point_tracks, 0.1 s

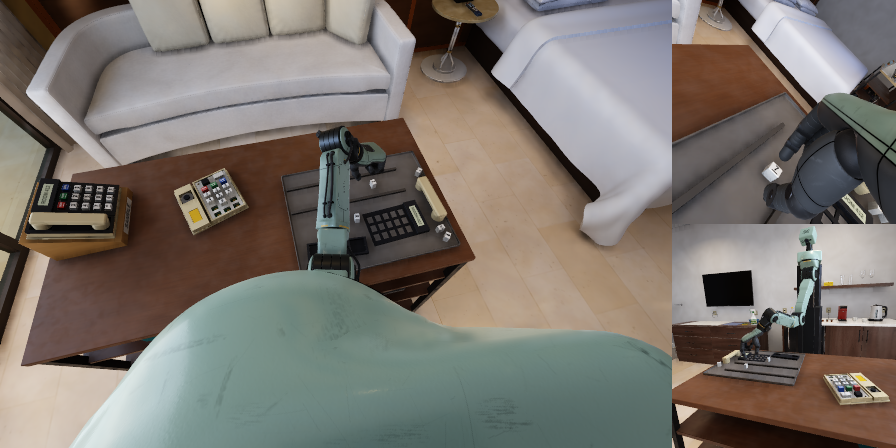R 99 -173 969, 3 48 88, 83 -51 25, 19, tips 20 29 149, 20 83 150, 8 53 89, -13 48 80. Base. Head -20 60. Camera 1646, 0 -49 -87
0: (366.4, 146.4, 0.863)
1: (359.5, 174.4, 0.964)
2: (368.8, 169.0, 0.973)
3: (0.020, 0.029, 0.149)
4: (0.020, 0.083, 0.150)
5: (0.008, 0.053, 0.089)
6: (-0.013, 0.048, 0.080)
base: (0.000, 0.000, 0.000)
head: (-0.353, 1.055)

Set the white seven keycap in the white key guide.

0: (374.0, 147.5, 0.873)
1: (366.2, 174.6, 0.975)
2: (376.4, 170.4, 0.982)
4: (0.020, 0.082, 0.150)
5: (0.007, 0.053, 0.089)
